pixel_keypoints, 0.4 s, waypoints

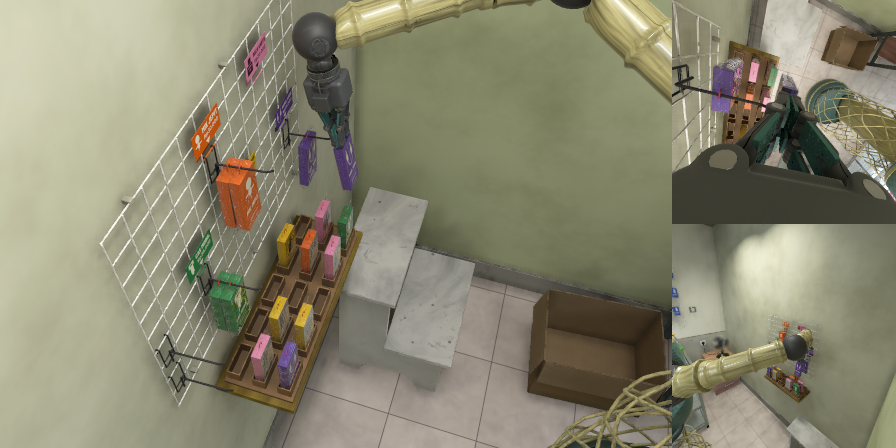R 8 -189 1331, 20 67 72, 93 11 -35, 1. Base. Camera 1301, 0 -63 -78

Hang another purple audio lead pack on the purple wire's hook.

R483293504491363503497363505 B501500500
